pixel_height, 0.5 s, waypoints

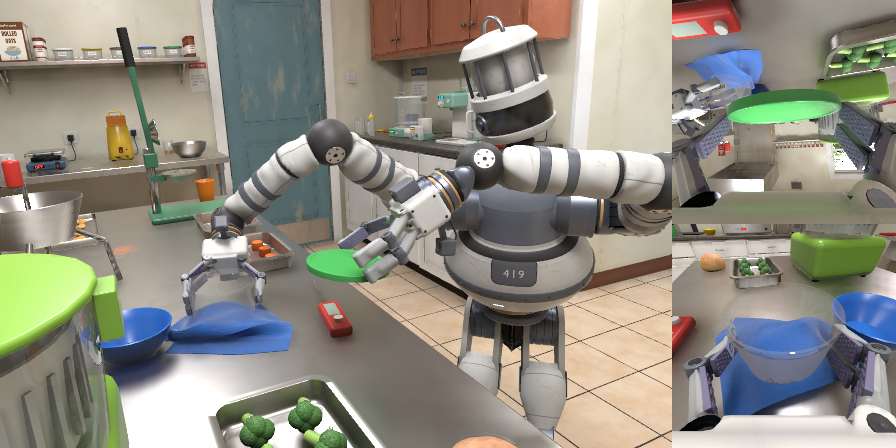R -209 339 777, 13 35 -93, -99 0 -14, 104. L 8 236 665, -84 49 -22, 20 -9 -98, 119. Camera 386, -1 27 96, 100 5 0

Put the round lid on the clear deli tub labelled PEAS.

R276321045500492500496 L340265140500500500491
